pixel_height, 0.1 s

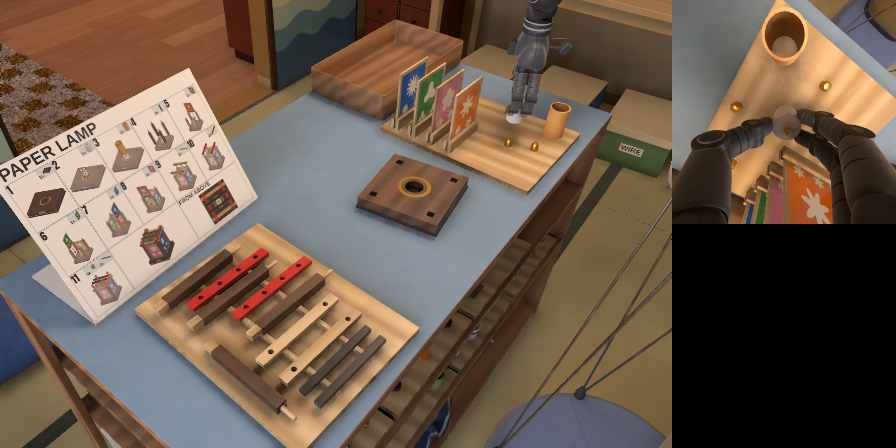R 436 701 1193, 0 100 0, -15 0 -99, 26, tips 0 -24 176, 15 25 178, -15 24 178. Base. Camera 797, 0 68 74, 100 0 0

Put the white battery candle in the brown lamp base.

R515100105500504500485t500530486i500476491m500476491
